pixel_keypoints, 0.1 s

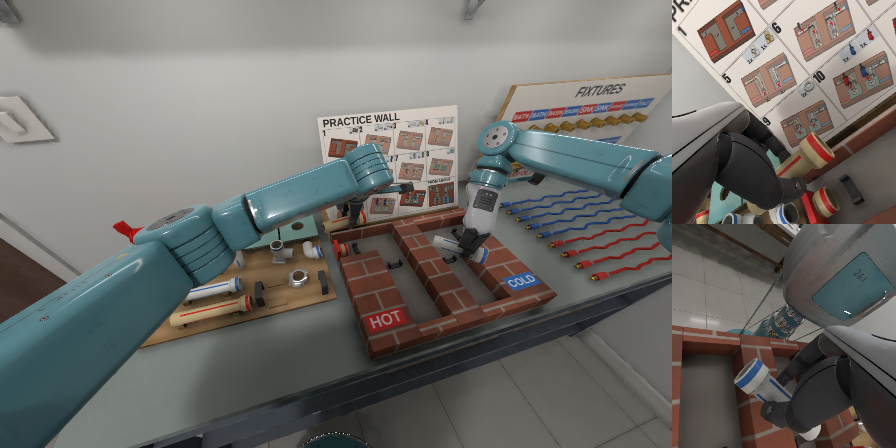R 286 53 498, 0 73 69, -49 60 -63, 12, tips 16 27 124, 16 64 125, 7 45 63. L 29 -12 569, 0 73 68, 35 64 -69, 12, tips 15 -28 124, 15 -64 125, 7 -45 63. Base. Head 0 43. Camera 509, 0 -73 -68

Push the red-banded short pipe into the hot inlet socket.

R651471500627529492626538507t500510498i501491498m500500500 L511430500512495507508488493t501490498i502510497m500500500 B498487468
